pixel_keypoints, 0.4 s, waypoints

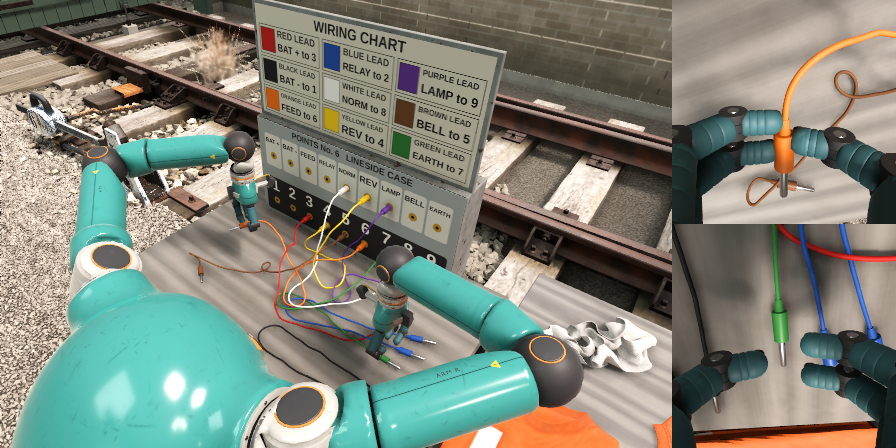R 108 258 981, 0 78 62, 63 -48 61, 21, tips 0 -19 130, 12 18 131, -12 19 130. L -230 6 1227, -2 79 61, 49 54 -68, 5, tips 0 12 128, 12 -8 130, -12 -11 131. Base. Camera 1705, 1 -79 -62

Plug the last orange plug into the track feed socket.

R554624500545689502554672498t500500500i500501500m500500501 L412428481419489487414485478t500478483i500520487m500522486 B500500500
